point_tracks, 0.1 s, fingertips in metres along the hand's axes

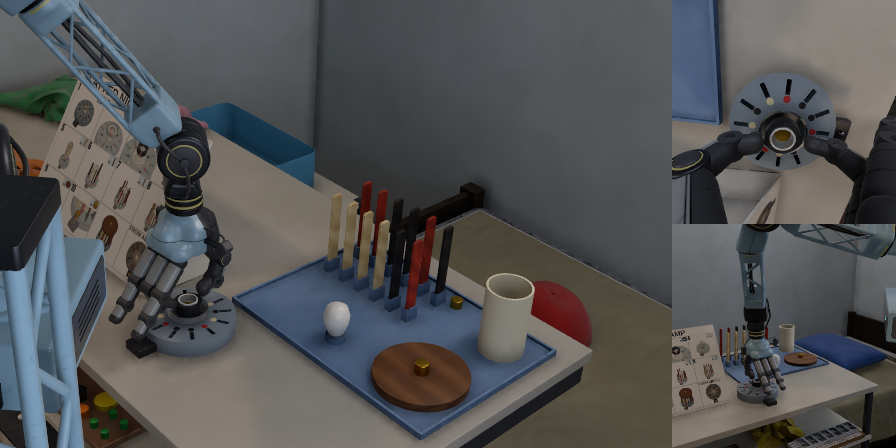R -249 127 1729, -5 87 49, -68 33 -65, 48, tips 0 -37 158, 30 122 160, 0 35 160, -30 119 162. Base. Camera 1053, 5 -86 -51
0: (183.9, 236.9, 1.670)
1: (201.2, 291.4, 1.751)
2: (169.6, 306.8, 1.707)
3 thumb: (0.000, -0.037, 0.158)
4 index: (0.030, 0.122, 0.160)
5 middle: (0.000, 0.035, 0.160)
6 ring: (-0.030, 0.119, 0.162)
base: (0.000, 0.000, 0.000)

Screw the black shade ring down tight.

0: (184.9, 236.0, 1.667)
1: (197.8, 288.0, 1.754)
2: (175.5, 308.1, 1.700)
3 thumb: (0.000, -0.036, 0.158)
4 index: (0.030, 0.125, 0.157)
6 ring: (-0.030, 0.123, 0.158)
